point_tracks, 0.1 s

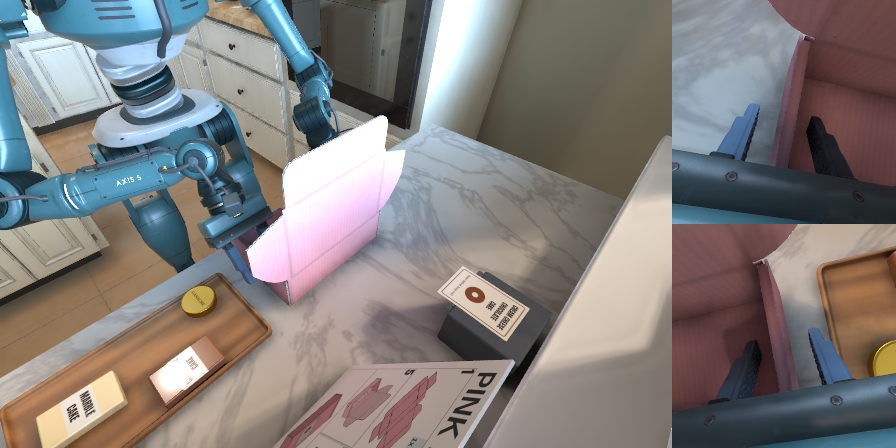R -131 77 590, 40 87 30, -70 50 -52, 50. L 36 -34 716, 40 87 29, -70 50 -52, 51. Base. Camera 511, 1 -72 -69
0: (228.1, 206.6, 0.554)
1: (276.9, 255.2, 0.608)
2: (245.0, 277.5, 0.572)
10: (329.1, 156.1, 0.681)
11: (340.6, 215.4, 0.697)
12: (362.5, 200.0, 0.734)
base: (0.000, 0.000, 0.000)

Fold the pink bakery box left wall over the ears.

0: (208.9, 182.6, 0.515)
1: (265.3, 233.2, 0.582)
2: (220.3, 262.2, 0.535)
10: (327.3, 136.2, 0.661)
11: (337.2, 198.2, 0.677)
12: (361.6, 183.6, 0.711)
